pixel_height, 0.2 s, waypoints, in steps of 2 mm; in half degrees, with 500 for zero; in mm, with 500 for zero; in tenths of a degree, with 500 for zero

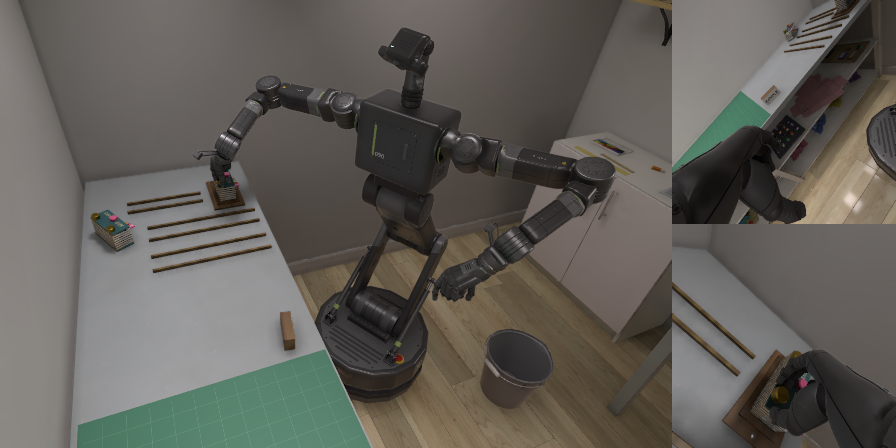R -384 892 1409, 0 100 0, -49 0 87, 30, tips 15 24 125, 24 69 125, 7 69 126, -10 42 62, -22 40 57. L 365 844 813, 0 100 0, 100 0 5, 52, tips 15 -1 124, 15 -93 125, 6 -44 74, -9 -40 66, -21 -39 60. Base. Camera 1811, 4 61 80, 100 -6 0

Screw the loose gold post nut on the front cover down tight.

R219178461500467500501t500500500i500500500m500500500r500500502l500500501 L451296484500500500501t500500500m500500500r500500500l500500500 B500500500
